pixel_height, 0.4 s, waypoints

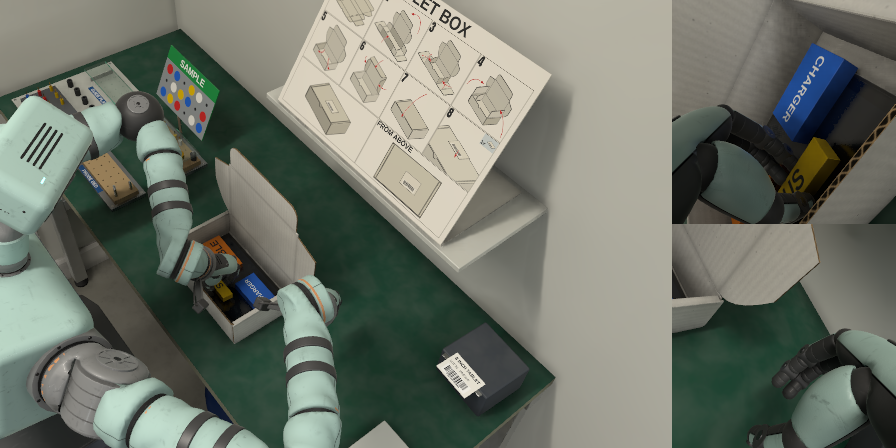R 42 1096 694, -3 100 -6, 48 7 87, 34, tips 13 16 105, 18 63 106, 4 63 105. L -157 1182 838, -20 97 16, -78 -6 -63, 17, tips 12 -23 104, 18 -52 105, 3 -53 105. Base. Camera 1216, 5 76 65, 100 -6 0

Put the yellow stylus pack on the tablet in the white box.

R319324120501501500501t500500500i500500500m500500500 L218284026500500500487t501500500i499500500m500500501 B500500500
